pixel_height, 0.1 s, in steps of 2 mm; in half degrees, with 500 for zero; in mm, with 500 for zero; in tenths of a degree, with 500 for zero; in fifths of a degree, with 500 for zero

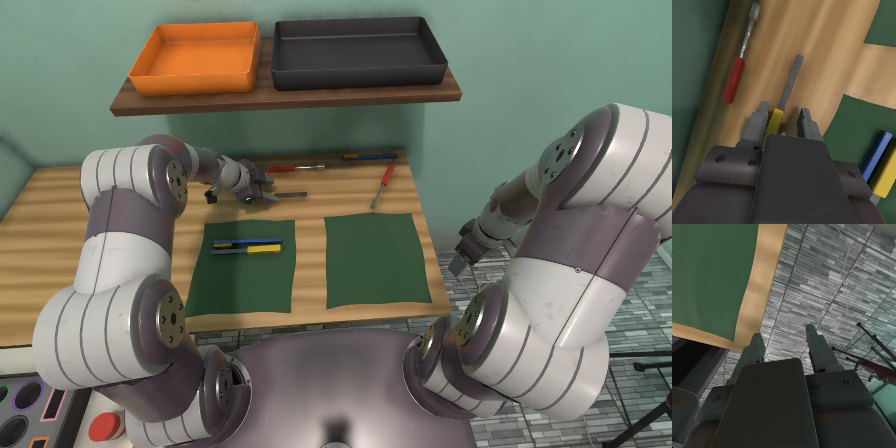R 300 615 306, 0 100 1, 83 0 56, 60. L -184 625 528, 39 83 40, 26 32 -91, 43. Base. Head -6 56. Camera 1437, 0 83 56, 100 0 0

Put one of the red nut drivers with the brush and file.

R465261411 L272184406501500498500 B500500500 E501500
